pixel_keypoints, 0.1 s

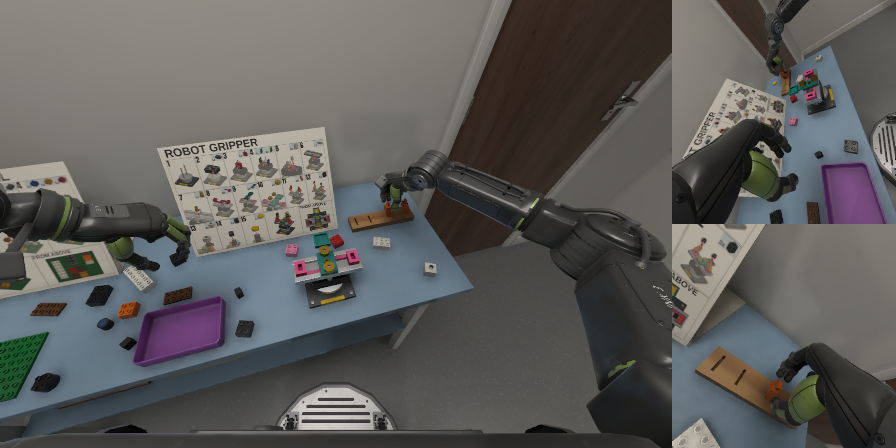R 163 -64 726, 1 65 76, -26 -73 63, 29, tips 15 24 124, 23 69 126, 6 69 125, -10 40 66, -21 39 60. L -305 61 431, 0 65 76, -77 48 -42, 31, tips 15 -24 124, 24 -70 126, 6 -70 125, -10 -40 66, -21 -39 59. Base. Head 0 49. Camera 1403, 0 -66 -75

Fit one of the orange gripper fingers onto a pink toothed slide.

R557426520553480522548466513t500500500i500500500m500500500r500500500l500501500 L287480500314562498348537503t501500500i500500500m500500500r500500500l500500500 B500500500 E500500
